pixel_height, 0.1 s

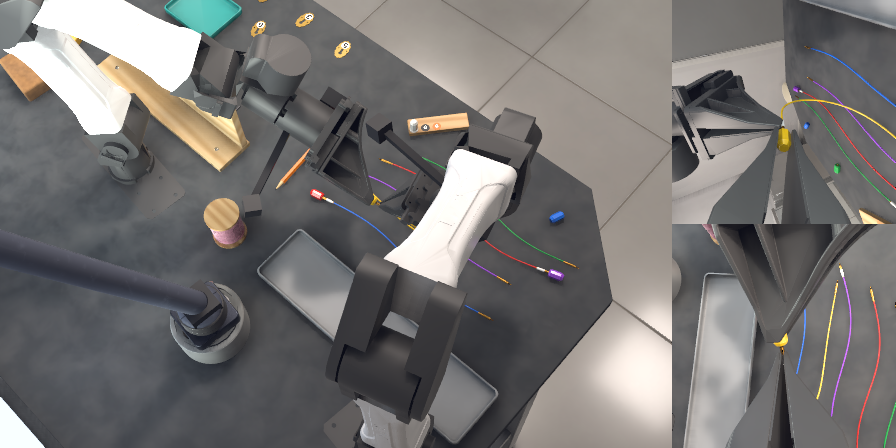R -23 938 501, -47 85 24, 47 1 88, 2. L -52 939 514, 81 39 -44, -16 86 48, 11. Camera 1073, -8 89 45, 100 9 0

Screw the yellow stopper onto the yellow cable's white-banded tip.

R386204135500500500498 L363196133540519479498
